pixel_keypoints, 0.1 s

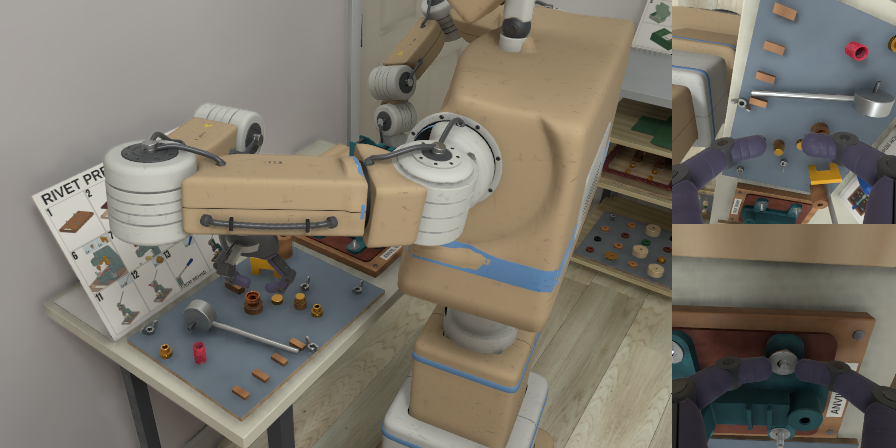R 103 -8 1466, -7 88 47, 80 34 -50, 16, tips 0 -17 130, 0 16 130. L -125 104 1073, 5 72 69, -96 -16 24, 25, tips 0 21 130, 0 -21 131. Base. Camera 853, 0 -83 -56

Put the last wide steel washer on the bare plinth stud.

R552423503542495500550500505t500502498i500496498 L412516500410591500434598501t500500500i500501500 B500500500
